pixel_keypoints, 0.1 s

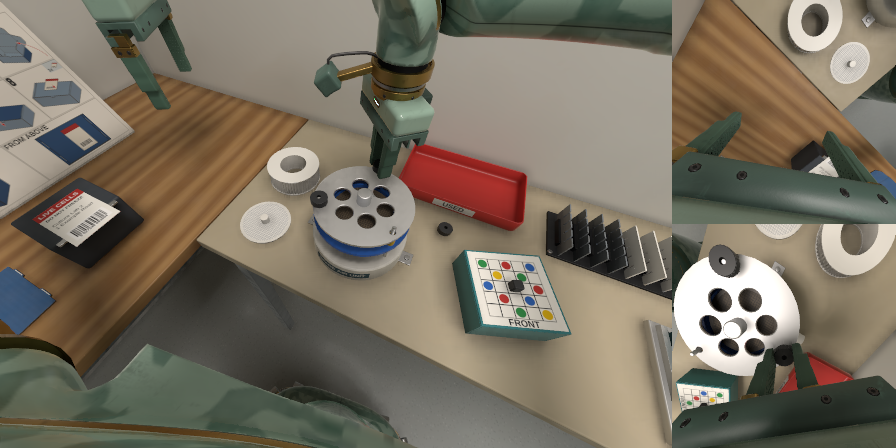R 72 -97 399, -1 56 83, -29 -80 53, 23. L -268 -235 405, 0 56 83, 6 83 -56, 110. Base. Head 17 56. Camera 408, 0 -56 -83

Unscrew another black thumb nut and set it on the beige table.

R560292496552414511537400482 L283139501 B500500500
